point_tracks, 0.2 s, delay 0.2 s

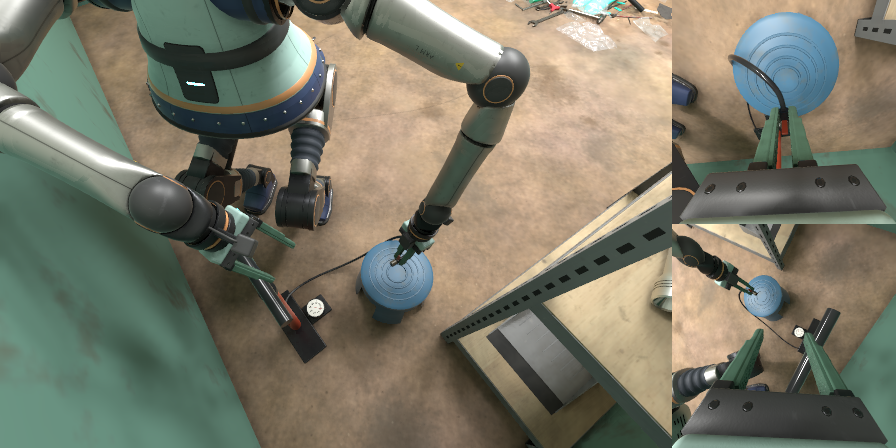R -104 64 566, 47 38 80, -51 85 -11, 60. L 181 95 885, -17 56 81, 52 75 -41, 13. Camera 1117, -3 -46 -89
0: (226.9, 235.2, 0.470)
1: (288.4, 239.8, 0.570)
2: (264.8, 278.3, 0.561)
10: (415.8, 234.3, 0.787)
11: (403.1, 261.7, 0.878)
12: (396.1, 252.4, 0.891)

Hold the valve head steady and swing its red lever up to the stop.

0: (218.3, 240.7, 0.472)
1: (278.5, 249.8, 0.573)
2: (246.0, 279.8, 0.572)
10: (418.4, 243.8, 0.859)
11: (407.5, 265.8, 0.955)
12: (403.2, 260.6, 0.963)
